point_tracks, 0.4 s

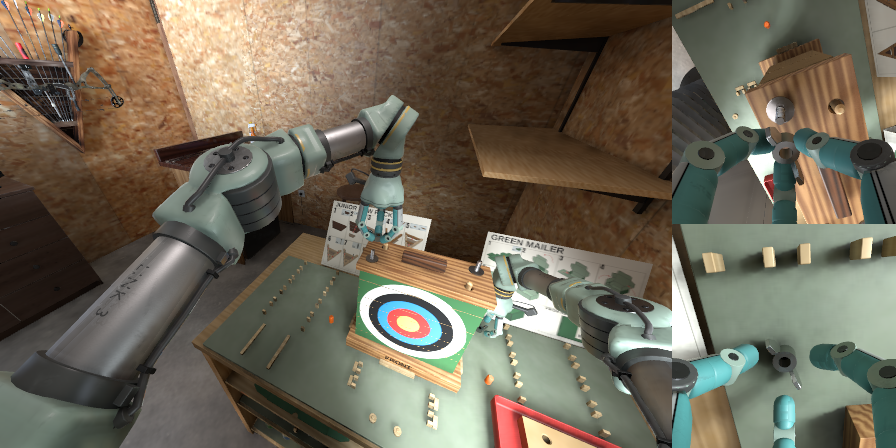R 479 326 736, 0 85 52, -86 27 -44, 45, tips 0 -31 147, 27 15 146, -26 16 146. L 98 25 525, 0 85 53, 26 -51 82, 15, tips 0 17 146, 13 -7 146, -14 -7 147. Base. Camera 714, 0 -85 -53
0: (494.5, 297.6, 0.673)
1: (486.5, 317.8, 0.750)
2: (475.1, 327.0, 0.721)
3: (0.000, -0.031, 0.147)
4: (0.027, 0.015, 0.146)
5: (-0.026, 0.016, 0.146)
10: (382.7, 185.6, 0.462)
11: (377.6, 229.5, 0.540)
12: (376.0, 237.8, 0.511)
13: (0.000, 0.017, 0.146)
14: (0.013, -0.007, 0.146)
15: (-0.014, -0.007, 0.147)
base: (0.000, 0.000, 0.000)

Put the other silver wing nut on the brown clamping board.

0: (491.6, 301.8, 0.685)
1: (483.1, 322.0, 0.760)
2: (473.8, 329.6, 0.736)
3: (0.000, -0.022, 0.147)
4: (0.021, 0.013, 0.147)
5: (-0.022, 0.012, 0.146)
10: (382.5, 185.6, 0.462)
11: (377.1, 231.2, 0.534)
12: (376.2, 236.0, 0.517)
13: (-0.001, 0.007, 0.142)
14: (0.006, -0.001, 0.142)
15: (-0.004, 0.001, 0.140)
